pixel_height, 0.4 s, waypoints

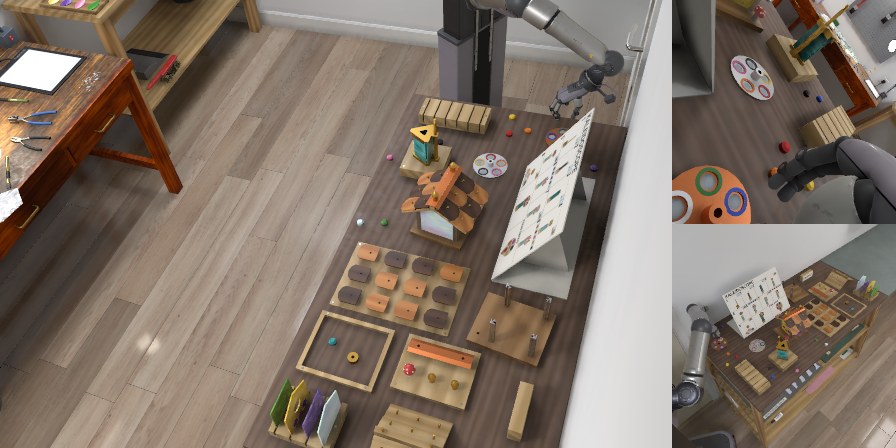R 482 1437 1512, 1 100 1, -99 0 11, 28, tips 12 19 105, 20 60 105, 6 59 105, -8 34 56. Base. Camera 1527, -10 77 63, 99 13 0

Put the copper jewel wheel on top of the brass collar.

R563135019499519501500t500500500i500500500m500500500r500500500 B500500500
